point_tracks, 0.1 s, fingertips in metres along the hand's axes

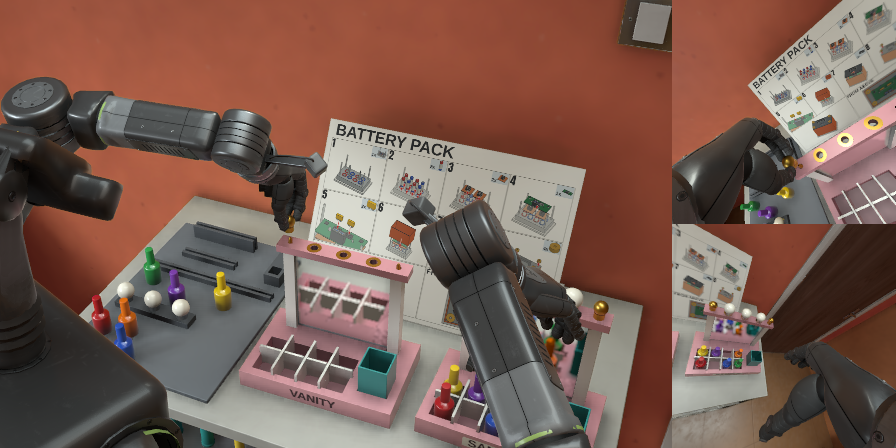R 207 138 985, 0 81 59, 85 -32 43, 96, tips 15 -12 123, 21 106 124, 4 106 125, -13 107 122, -28 104 102. L -76 -10 1329, 0 80 60, -36 56 -75, 13, tips 15 -32 124, 24 -61 125, 7 -60 125, -10 -42 56, -22 -41 51. Camera 1039, -1 -80 -59
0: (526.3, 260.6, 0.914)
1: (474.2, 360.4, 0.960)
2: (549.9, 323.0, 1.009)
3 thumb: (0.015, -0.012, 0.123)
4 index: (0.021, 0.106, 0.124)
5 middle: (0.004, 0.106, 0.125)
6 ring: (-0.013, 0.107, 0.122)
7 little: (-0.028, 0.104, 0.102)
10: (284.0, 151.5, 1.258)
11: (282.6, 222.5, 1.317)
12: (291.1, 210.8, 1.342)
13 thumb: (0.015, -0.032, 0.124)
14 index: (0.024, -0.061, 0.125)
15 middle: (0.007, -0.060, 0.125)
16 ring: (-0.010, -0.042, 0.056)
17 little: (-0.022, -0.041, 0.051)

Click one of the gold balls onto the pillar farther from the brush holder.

0: (526.3, 260.6, 0.914)
1: (474.3, 360.4, 0.960)
2: (550.0, 322.9, 1.010)
10: (283.9, 154.7, 1.261)
11: (284.5, 223.1, 1.325)
12: (289.6, 216.0, 1.340)
13 thumb: (0.016, -0.046, 0.120)
14 index: (0.023, -0.055, 0.123)
15 middle: (0.006, -0.054, 0.122)
16 ring: (-0.011, -0.042, 0.056)
